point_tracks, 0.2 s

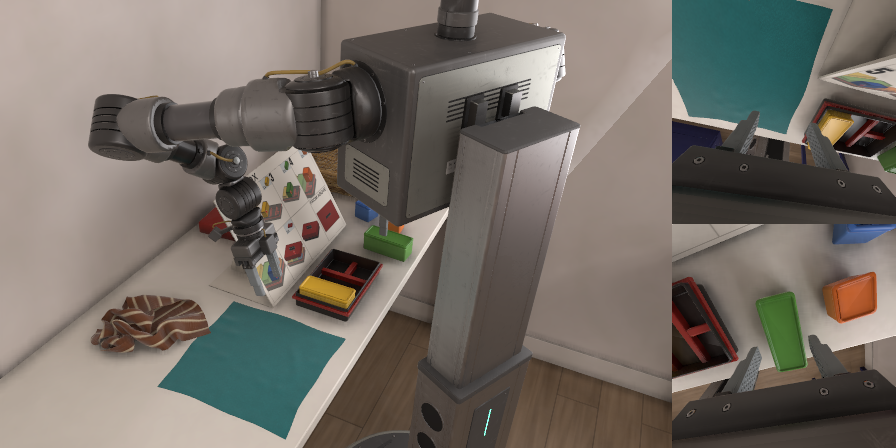R 147 2 1638, -2 84 54, 50 -46 73, 66. L -152 128 1349, 25 88 41, 42 -48 77, 66. Base. Camera 977, 2 -84 -54
0: (392.2, 185.4, 1.573)
1: (381.9, 231.3, 1.606)
2: (395.7, 216.6, 1.670)
10: (250.8, 233.3, 1.299)
11: (276.8, 269.4, 1.382)
12: (257.3, 290.8, 1.315)
base: (0.000, 0.000, 0.000)

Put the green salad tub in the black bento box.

0: (391.6, 189.6, 1.581)
1: (380.7, 235.9, 1.611)
2: (395.7, 219.7, 1.680)
10: (250.8, 233.3, 1.299)
11: (276.8, 269.4, 1.382)
12: (257.3, 290.7, 1.315)
